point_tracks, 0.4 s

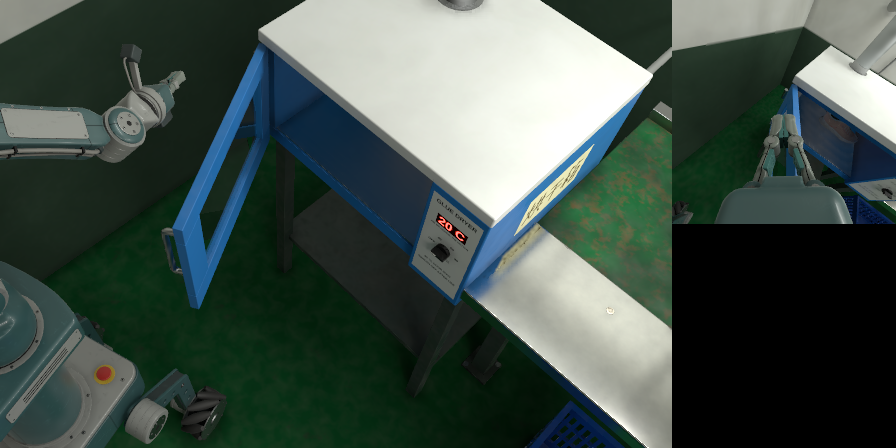R -280 -257 1300, 31 -59 75, 92 0 -38, 0. Base. Camera 2117, 6 -53 -84
0: (141.4, 109.2, 1.211)
1: (171.1, 77.2, 1.304)
2: (180.6, 76.4, 1.296)
base: (0.000, 0.000, 0.000)

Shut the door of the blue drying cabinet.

0: (121.8, 102.4, 1.206)
1: (165.3, 87.4, 1.308)
2: (173.8, 86.1, 1.298)
